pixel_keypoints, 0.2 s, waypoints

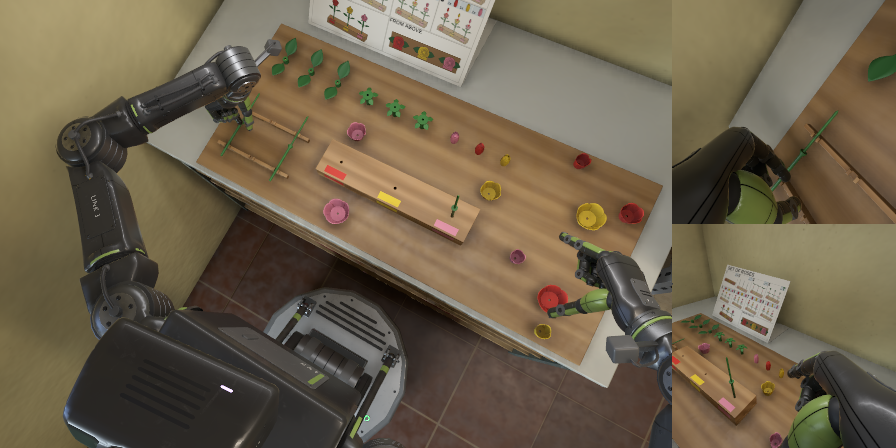R 343 77 701, -38 2 92, 20 -97 10, 72, tips 15 -12 123, 16 105 124, 6 44 74, -10 40 66, -22 39 60. L -210 -230 1041, 18 55 82, 75 46 -47, 9, tips 15 -30 124, 15 -63 125, 6 -44 74, -10 -41 65, -22 -39 59. Base. Camera 1017, -14 -21 -97

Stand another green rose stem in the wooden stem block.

R800585499718616499727532499t500500500i500500500m500500500r500499500l501500500 L379278521400345520394341516t500500500i500500500m500500499r500500500l500500500 B500500500
